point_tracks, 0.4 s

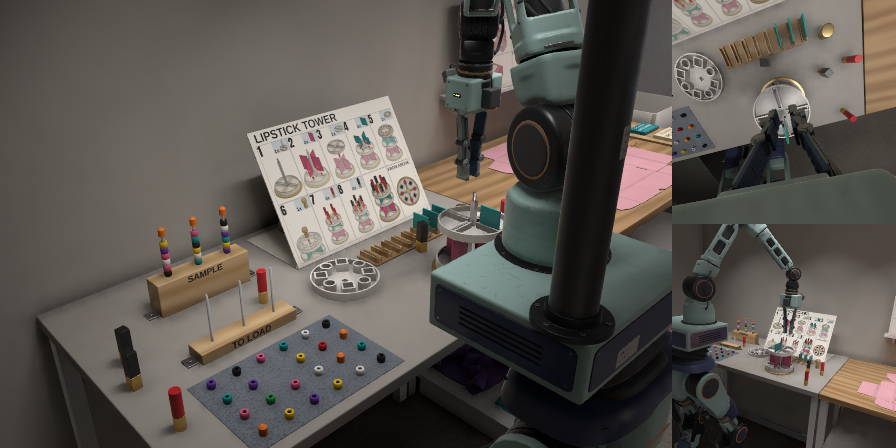R 262 -112 1274, 2 91 42, 76 -29 58, 20. Base. Camera 1408, -3 -90 -43
0: (471.6, 106.7, 1.224)
1: (461.0, 168.8, 1.263)
2: (474.0, 164.0, 1.286)
base: (0.000, 0.000, 0.000)

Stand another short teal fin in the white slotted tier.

0: (442.1, 118.5, 1.312)
1: (432.7, 176.0, 1.352)
2: (445.5, 171.4, 1.375)
